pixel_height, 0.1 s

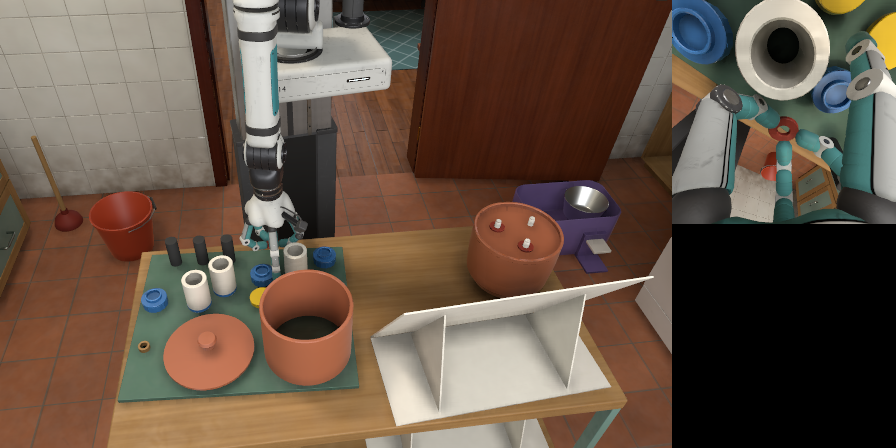R -129 869 884, 0 100 0, -99 0 14, 26, tips 0 -21 132, 91 -30 145, 12 17 132, -12 17 132, -94 -31 143. Base. Camera 922, 1 67 74, 100 -1 0

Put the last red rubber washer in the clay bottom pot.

R274236078500500500485t500503498i499500500m498497498r502497498l502500501 B500500500
